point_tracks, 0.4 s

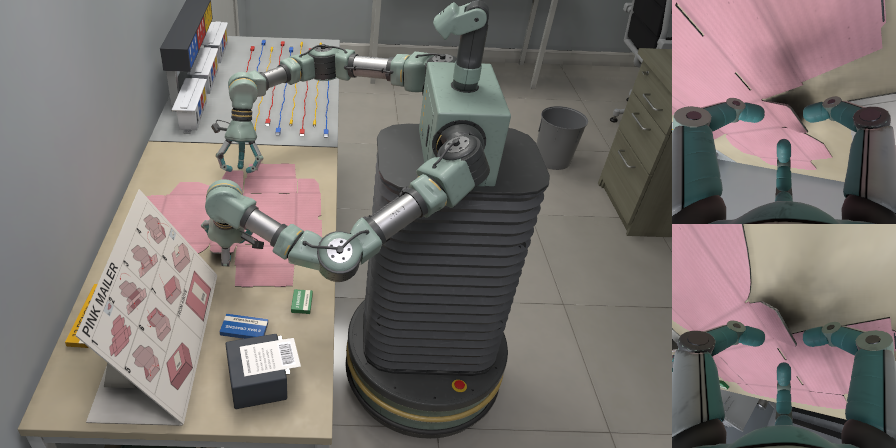R -283 -156 1837, -8 96 28, 82 -9 56, 46, tips 0 -31 133, 27 15 133, -27 16 133. L -271 57 1579, -11 45 88, -1 89 -46, 47, tips 0 31 132, 27 -16 132, -27 -16 132. Base. Camera 1105, 3 -77 -64
0: (240.3, 129.2, 1.804)
1: (228.2, 170.4, 1.819)
2: (248.8, 169.4, 1.856)
3: (0.000, -0.031, 0.133)
4: (0.027, 0.015, 0.133)
5: (-0.027, 0.016, 0.133)
10: (225.6, 224.2, 1.473)
11: (226.5, 257.8, 1.563)
12: (228.8, 233.7, 1.594)
13: (0.000, 0.031, 0.132)
14: (0.027, -0.016, 0.132)
15: (-0.027, -0.016, 0.132)
base: (0.000, 0.000, 0.000)

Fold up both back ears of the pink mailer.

0: (240.2, 133.0, 1.809)
1: (228.5, 174.1, 1.826)
2: (248.8, 172.8, 1.863)
4: (0.027, 0.016, 0.133)
10: (225.8, 227.1, 1.483)
11: (226.8, 261.1, 1.572)
12: (229.2, 237.3, 1.604)
14: (0.028, -0.016, 0.133)
15: (-0.028, -0.016, 0.133)
